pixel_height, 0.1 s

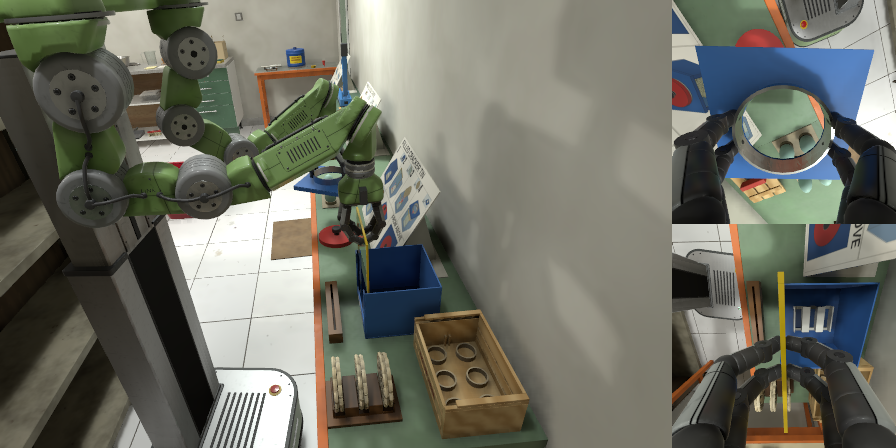R 28 469 739, 0 100 0, 100 0 8, 0, tips 18 -6 144, 18 6 144, -18 7 144, -18 -6 144. L -52 516 1198, 0 100 0, -90 0 43, 96, tips 19 55 147, 18 -57 148, -18 -57 148, -18 55 148. Base. Camera 699, -3 51 86, 100 6 0

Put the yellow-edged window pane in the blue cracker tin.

R358236228500501500500t500531478i500458465m500458465r500541465 L329173184500500500485t499467497i502547495m502546495r502457495 B500500500
